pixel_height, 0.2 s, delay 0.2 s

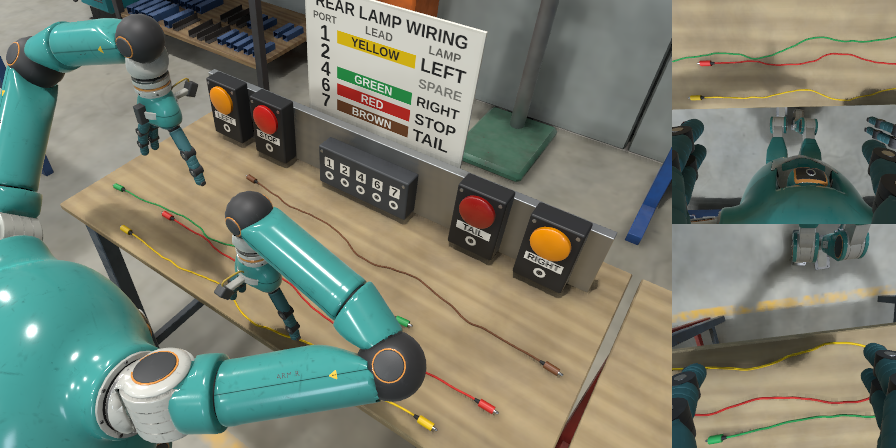R -131 791 597, 0 100 0, -76 0 65, 126, tips 0 -75 146, 12 74 147, -12 74 147. L -300 610 799, 0 100 0, 76 0 -65, 126, tips 0 75 145, 12 -74 147, -12 -74 147. Base. Camera 930, 0 69 72, 100 0 0

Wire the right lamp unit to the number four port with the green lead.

R264310140 L172160321500500500500 B542437521
